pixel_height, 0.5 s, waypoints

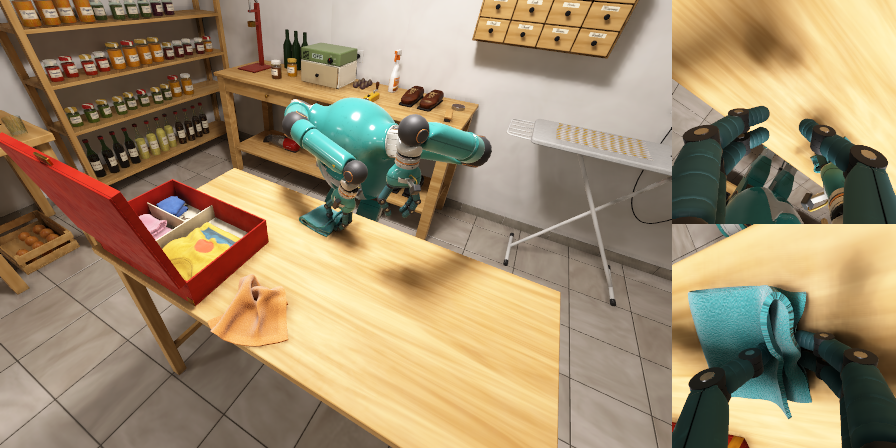R 29 691 867, -22 95 19, 72 30 -63, 20, tips 0 -18 146, 12 17 147, -12 21 147. L 195 520 710, 0 100 0, -98 0 -17, 28, tips 0 23 145, 12 -22 147, -12 -22 147. Base. Camera 714, 3 63 78, 100 -5 0

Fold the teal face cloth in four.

R332220023504500505480t500501499i500491500m500491500 L395210194500500500499t500500500i500500500m500500500 B500500500
